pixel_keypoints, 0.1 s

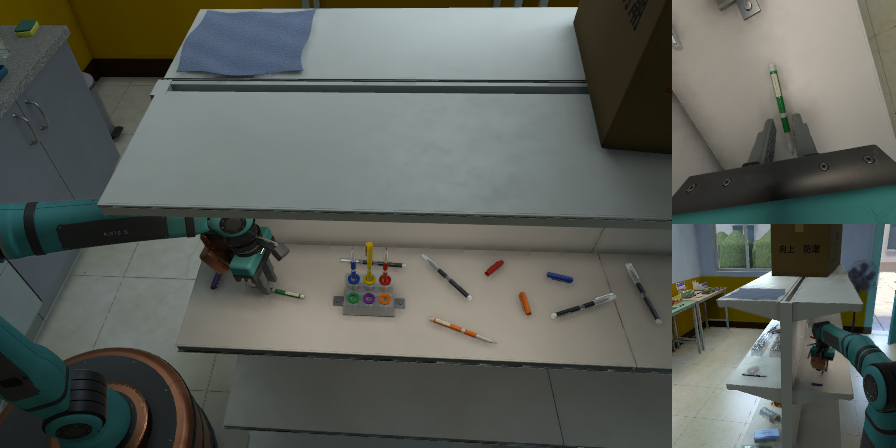R -145 126 1095, 23 69 69, -27 72 -64, 24. Base. Camera 923, -4 -67 -74

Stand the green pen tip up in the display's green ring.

R415539511
